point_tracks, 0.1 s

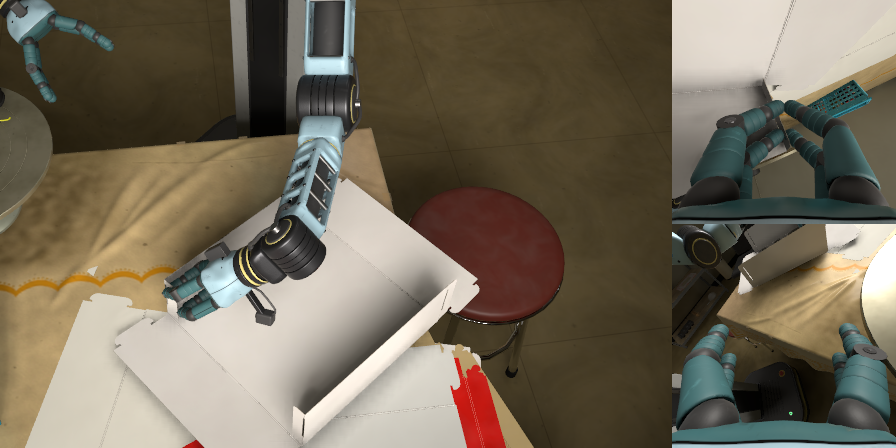R -440 -264 1356, 67 72 16, -72 69 -8, 112, tips 19 -66 131, 19 66 131, -19 66 131, -19 -66 131. L -231 111 1191, -79 36 49, -32 45 -83, 0, tips 19 7 130, 19 -7 130, -19 -7 130, -19 8 131. Camera 1849, 6 -60 -80
0: (23.7, 12.8, 1.337)
1: (104.6, 41.2, 1.361)
2: (46.3, 93.3, 1.350)
3: (0.019, -0.066, 0.131)
4: (0.019, 0.066, 0.131)
5: (-0.019, 0.066, 0.131)
6: (-0.019, -0.066, 0.131)
10: (238.6, 270.9, 1.132)
11: (176.3, 301.0, 1.183)
12: (182.7, 293.9, 1.199)
13: (0.019, 0.007, 0.130)
14: (0.019, -0.007, 0.130)
15: (-0.019, -0.007, 0.130)
16: (-0.019, 0.008, 0.131)

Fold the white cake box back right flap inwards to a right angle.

0: (23.7, 12.9, 1.337)
1: (104.5, 41.3, 1.361)
2: (46.3, 93.3, 1.350)
10: (239.7, 271.0, 1.134)
11: (174.7, 302.9, 1.178)
12: (184.4, 291.5, 1.204)
13: (0.019, 0.015, 0.131)
14: (0.019, -0.015, 0.131)
15: (-0.019, -0.014, 0.131)
16: (-0.019, 0.015, 0.131)
